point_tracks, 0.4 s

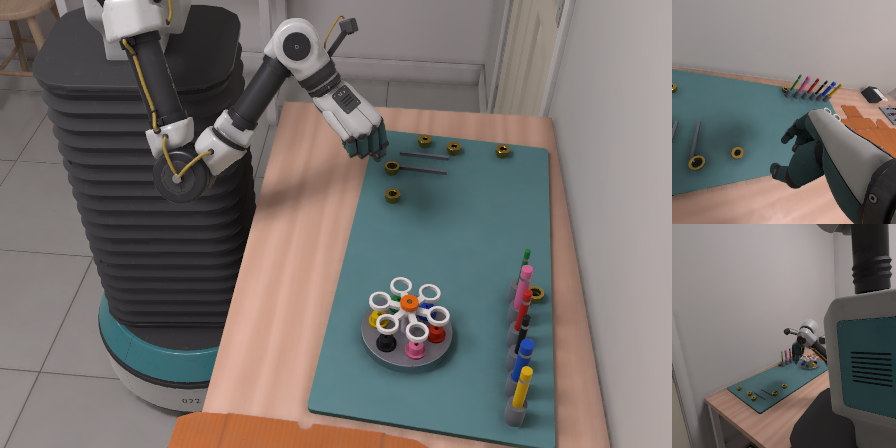R 52 -129 1292, 14 60 79, 74 47 -49, 21, tips 15 22 124, 15 72 125, 7 43 74, -10 40 66, -22 39 60. Base. Camera 970, 0 -72 -69
0: (356.8, 97.1, 1.197)
1: (356.0, 143.2, 1.302)
2: (373.9, 153.2, 1.282)
3: (0.015, 0.022, 0.124)
4: (0.015, 0.072, 0.125)
5: (0.007, 0.043, 0.074)
6: (-0.010, 0.040, 0.066)
7: (-0.022, 0.039, 0.060)
base: (0.000, 0.000, 0.000)

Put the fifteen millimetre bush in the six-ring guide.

0: (356.8, 97.1, 1.197)
1: (355.9, 143.2, 1.302)
2: (373.9, 153.2, 1.282)
6: (-0.010, 0.040, 0.067)
7: (-0.021, 0.039, 0.060)
base: (0.004, 0.013, -0.012)
